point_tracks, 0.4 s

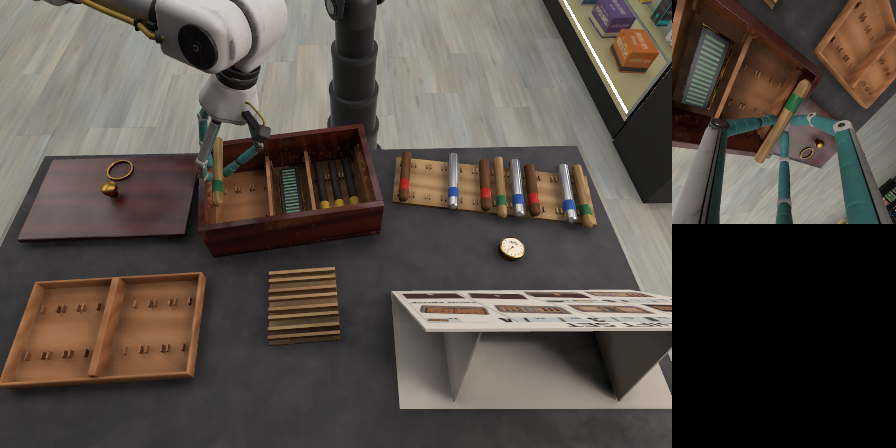R -214 -96 713, -37 54 76, -92 -8 -39, 20, tips 0 -18 199, 13 9 199, -13 8 199. Base. Camera 1541, -2 -53 -85
0: (224.7, 119.0, 0.622)
1: (225.5, 170.3, 0.721)
2: (201.8, 167.3, 0.705)
3: (0.000, -0.018, 0.199)
4: (0.013, 0.009, 0.199)
5: (-0.013, 0.008, 0.199)
base: (0.000, 0.000, 0.000)

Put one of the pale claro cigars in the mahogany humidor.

0: (227.5, 127.5, 0.637)
1: (223.5, 176.2, 0.733)
2: (209.0, 174.4, 0.723)
3: (0.000, -0.015, 0.198)
4: (0.012, 0.006, 0.199)
5: (-0.013, 0.006, 0.198)
